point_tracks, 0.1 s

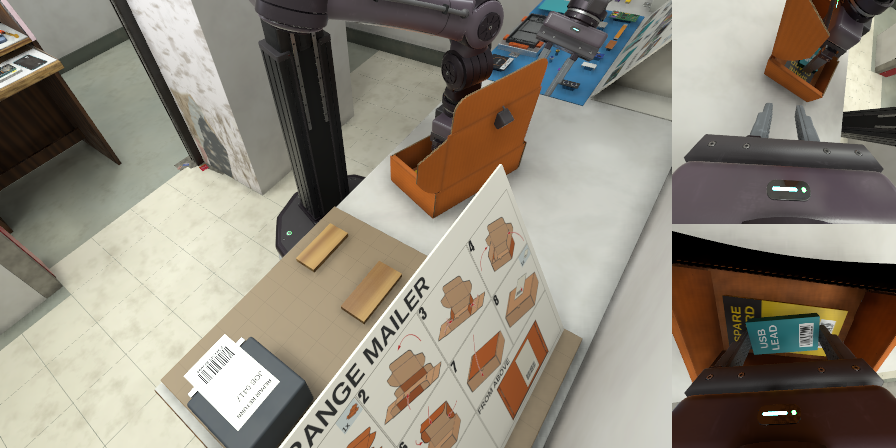R 243 -133 844, 12 64 76, -72 58 -38, 94. L 408 -277 819, -39 82 42, -83 -51 22, 32. Base. Camera 627, -11 -63 -77
0: (459.6, 109.3, 0.752)
1: (469.4, 144.5, 0.866)
2: (435.4, 173.6, 0.822)
10: (577.4, 23.0, 0.768)
11: (526.7, 78.8, 0.825)
12: (551.3, 90.2, 0.813)
base: (0.000, 0.000, 0.000)

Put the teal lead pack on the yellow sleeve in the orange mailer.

0: (459.8, 109.4, 0.752)
1: (470.6, 143.6, 0.867)
2: (434.2, 174.8, 0.821)
10: (577.4, 23.1, 0.769)
11: (526.9, 79.0, 0.825)
12: (551.3, 90.3, 0.813)
